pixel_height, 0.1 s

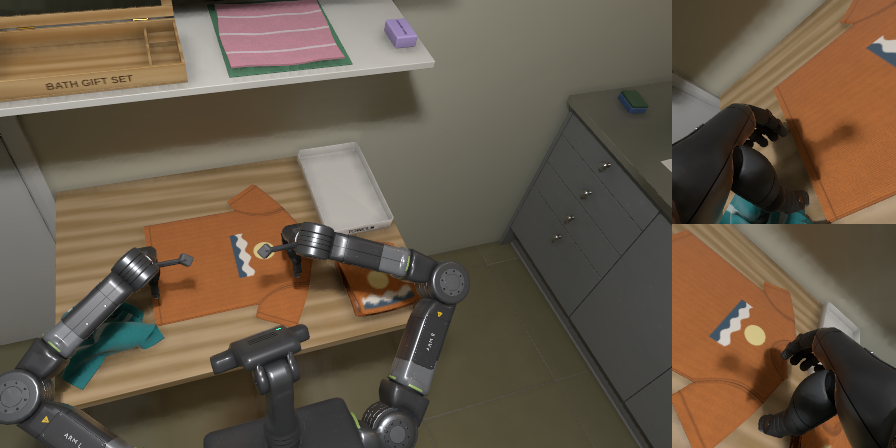R -8 1073 764, 0 100 -1, -30 1 95, 74, tips 15 2 125, 21 91 126, 4 92 125, -12 90 122, -28 91 108. L -342 1135 723, 0 100 0, 31 0 -95, 72, tips 15 -3 124, 21 -89 125, 4 -92 125, -12 -90 122, -28 -92 108. Base. Camera 1244, 7 77 63, 100 -9 0

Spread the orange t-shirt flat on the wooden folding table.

R296255145500500500493t500502500i500497500m500495500r500495500l500496501 L154281095500500500491t500495500i500505500m500505500r500505500l500506502 B500500500
